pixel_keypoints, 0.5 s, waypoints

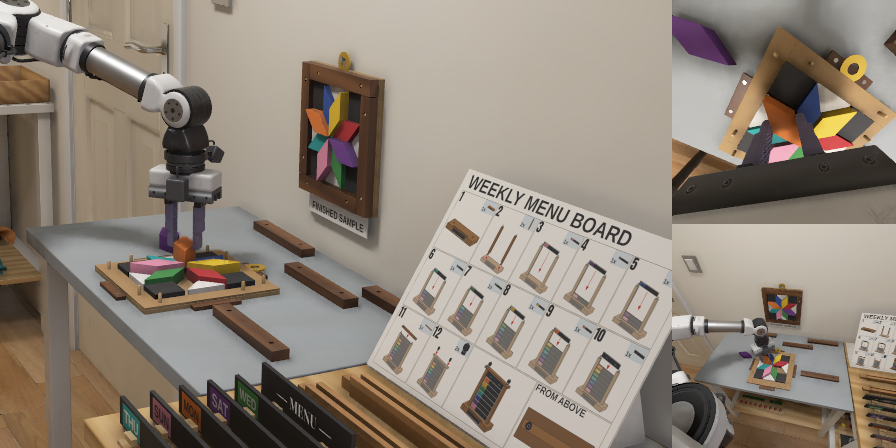R -252 27 1860, -5 96 27, 97 11 -23, 33. Base. Camera 598, 4 -96 -27

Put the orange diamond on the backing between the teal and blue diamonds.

R350427499336529499362533500 B500500500
